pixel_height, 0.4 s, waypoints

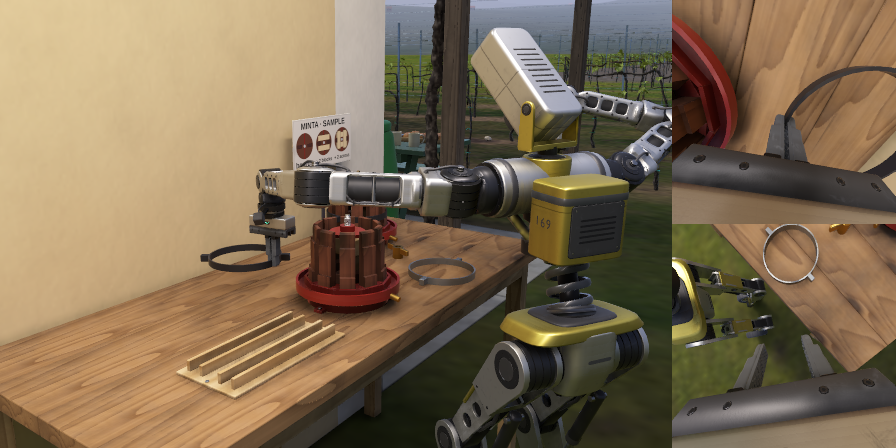R 541 326 1738, -29 95 -12, -38 -1 92, 48. L -164 524 1599, 1 100 0, -87 1 49, 2. Base. Camera 598, 0 26 97, 100 1 0

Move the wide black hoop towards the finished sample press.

R537172272 L295250089501556501498 B500500500
